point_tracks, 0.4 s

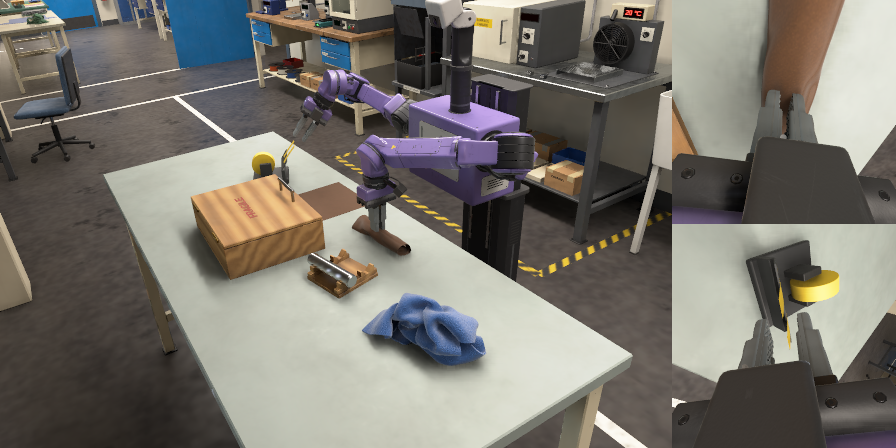R -119 -300 1808, -56 75 36, -83 -45 -33, 25. L 114 3 1463, 8 87 48, 86 -30 41, 10. Base. Camera 1644, -8 -87 -48
0: (319.0, 104.4, 1.766)
1: (305.2, 137.4, 1.816)
2: (293.8, 130.5, 1.801)
10: (375.0, 184.0, 1.405)
11: (381.3, 222.4, 1.469)
12: (372.3, 225.7, 1.457)
base: (0.000, 0.000, 0.000)

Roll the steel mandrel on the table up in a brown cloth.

0: (319.0, 104.4, 1.765)
1: (305.2, 137.4, 1.816)
2: (293.8, 130.6, 1.801)
10: (369.6, 186.0, 1.399)
11: (376.2, 224.5, 1.463)
12: (367.0, 227.8, 1.451)
